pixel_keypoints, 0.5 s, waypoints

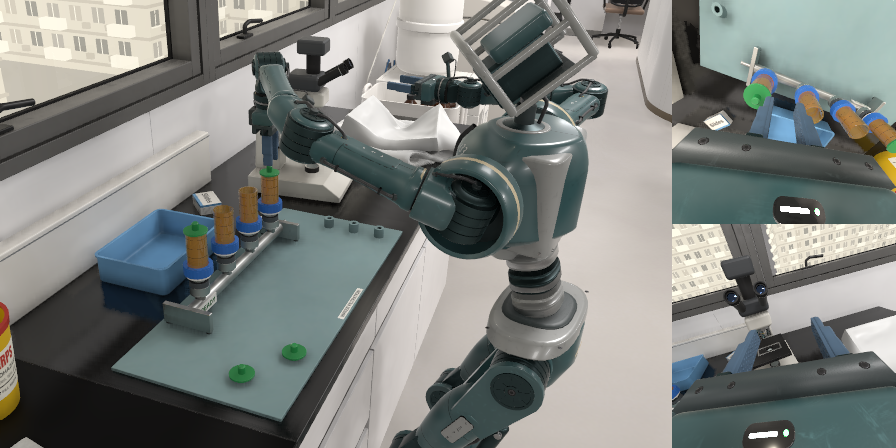R 173 -394 1834, -86 -24 44, 50 -39 77, 72. L -149 -152 1507, -3 89 46, -22 45 -87, 29. Base. Camera 1662, 3 -89 -45

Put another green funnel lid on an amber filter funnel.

R600298500 L443409402441496404447481407 B500500500
